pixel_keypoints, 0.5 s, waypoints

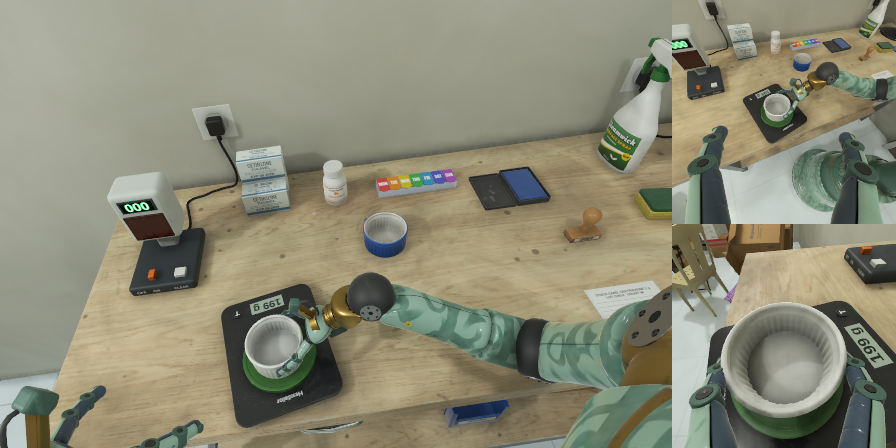R -85 185 615, -77 49 40, -9 -71 69, 82, tips 0 -47 97, 0 45 97. L -161 155 323, 31 -12 94, 94 16 -29, 83, tips 0 50 96, 0 -49 97. Camera 628, -8 -69 -72

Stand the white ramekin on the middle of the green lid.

R505629501445724498446631503t500483490i500517492 L138908501358807501258751501
